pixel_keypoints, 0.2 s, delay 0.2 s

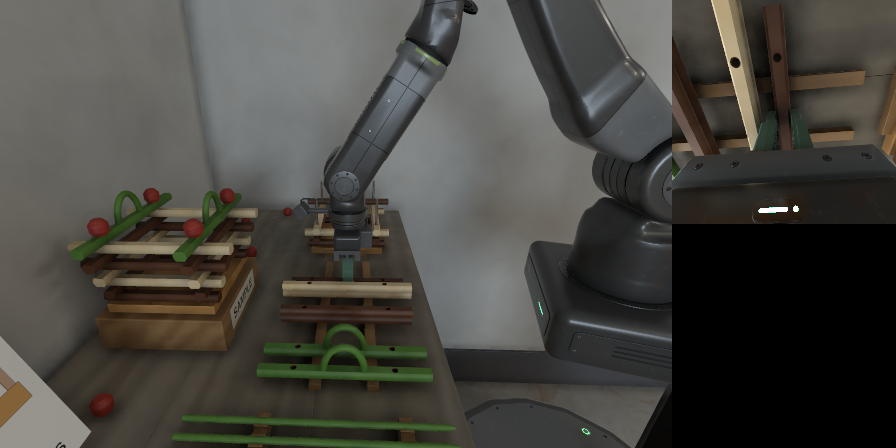R 23 110 674, 1 92 40, 5 -40 91, 17. Base. Camera 397, -1 -92 -40

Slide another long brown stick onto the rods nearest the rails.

R511448492510540497511530488 B500500500
